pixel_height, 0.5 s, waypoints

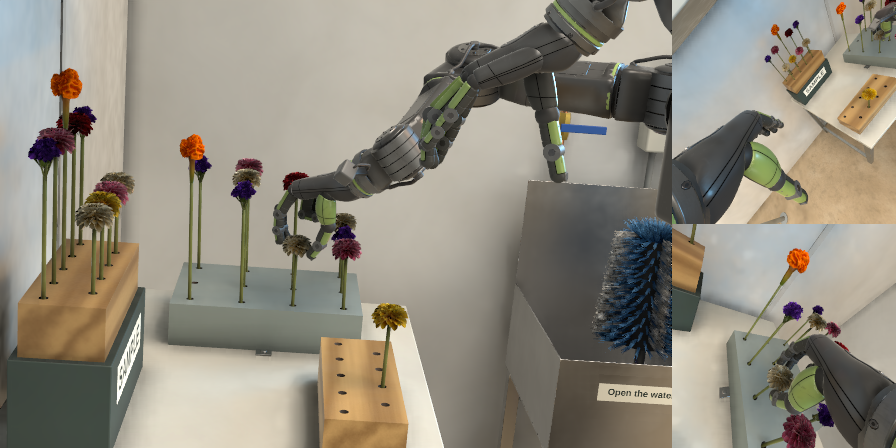R -20 464 1612, -22 97 13, -81 -25 54, 39, tips 15 20 124, 24 72 126, 6 74 125, -9 41 61, -21 40 55. L 168 204 1038, 0 100 0, 95 0 -31, 96, tips 15 12 123, 21 -106 124, 4 -106 125, -13 -107 122, -28 -104 102. Base. Camera 631, 2 26 97, 100 -8 0

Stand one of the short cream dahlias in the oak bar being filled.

R301198236500498499497t501502500i499498500m500499500r499500501l500499501 L495161426500500500500 B500500500
